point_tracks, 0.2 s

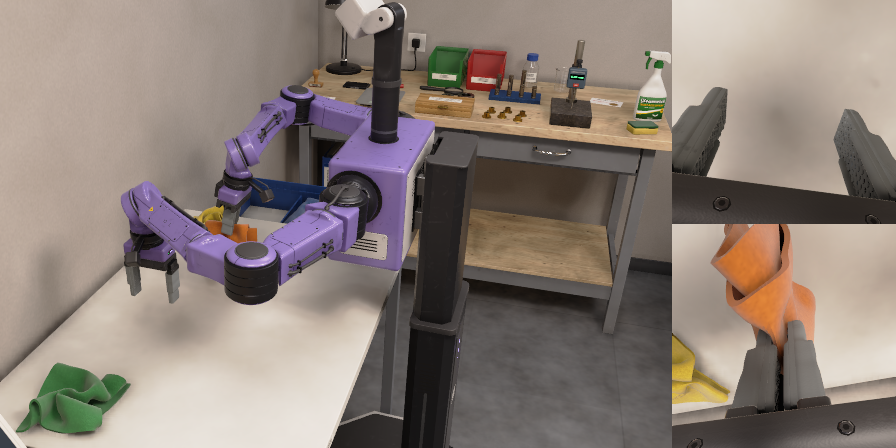R -263 9 1776, -22 84 49, -30 42 -85, 8. L -388 145 1545, -1 89 46, -95 -15 26, 80. Base. Camera 1159, 2 -89 -46
0: (235.3, 184.4, 1.717)
1: (230.5, 224.2, 1.788)
2: (225.5, 229.2, 1.764)
10: (147.8, 241.8, 1.490)
11: (133.0, 286.8, 1.558)
12: (174.7, 295.0, 1.532)
base: (0.000, 0.000, 0.000)

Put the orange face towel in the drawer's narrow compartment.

0: (247.6, 173.5, 1.770)
1: (242.2, 213.1, 1.839)
2: (238.8, 216.6, 1.822)
10: (147.7, 242.0, 1.489)
11: (132.9, 287.1, 1.558)
12: (174.6, 295.2, 1.532)
